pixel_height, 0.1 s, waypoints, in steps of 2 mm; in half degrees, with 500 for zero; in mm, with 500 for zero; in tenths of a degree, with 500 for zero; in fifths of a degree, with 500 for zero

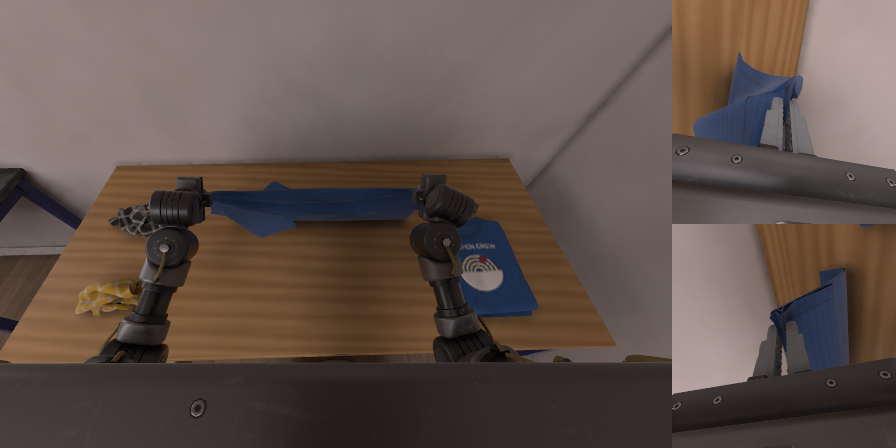R 242 555 486, 5 64 76, 1 77 -64, 7. L -377 556 473, -24 64 73, 5 -74 67, 5. Base. Head 0 56. Camera 1628, 0 83 56, 100 0 0

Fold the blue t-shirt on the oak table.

R421190536500500500501 L200194536500500500498 B500500500 E501500
